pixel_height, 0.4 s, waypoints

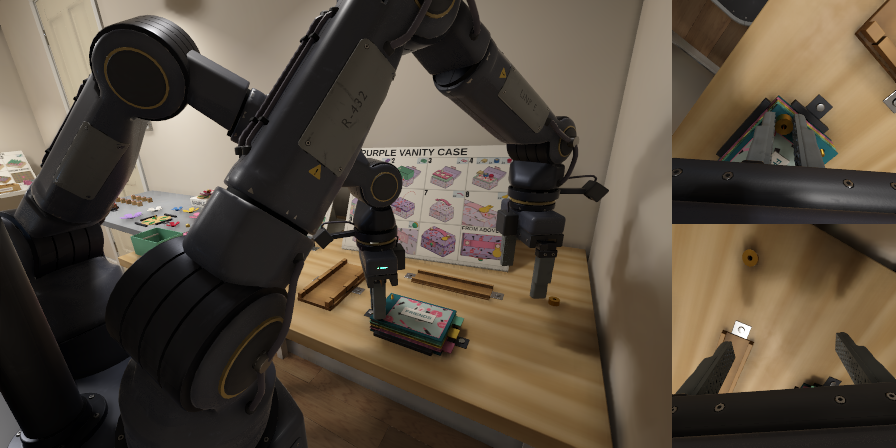R 300 284 484, 0 100 0, -7 0 -100, 100. L 50 327 473, 0 100 0, -5 0 100, 17. Base. Camera 369, -2 33 94, 100 7 0

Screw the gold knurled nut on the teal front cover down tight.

R521272085500500500500 L377306042500571500494 B500500500
